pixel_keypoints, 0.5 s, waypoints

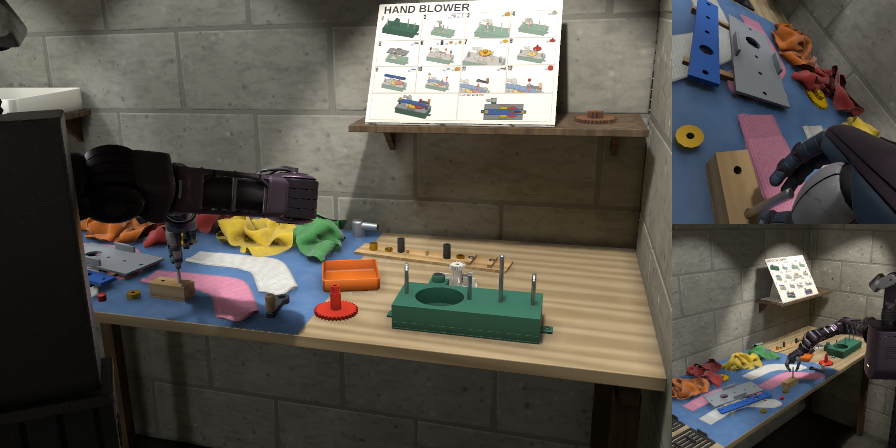R -340 79 1474, 3 95 30, -29 -28 92, 20, tips 13 23 105, 20 56 105, 5 56 105, -8 33 56, -18 33 50. Base. Camera 579, -4 -96 -29

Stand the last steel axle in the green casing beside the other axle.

R336475500342558504341552497t500506500i500496500m500495500r500500500l500500500 B500500500
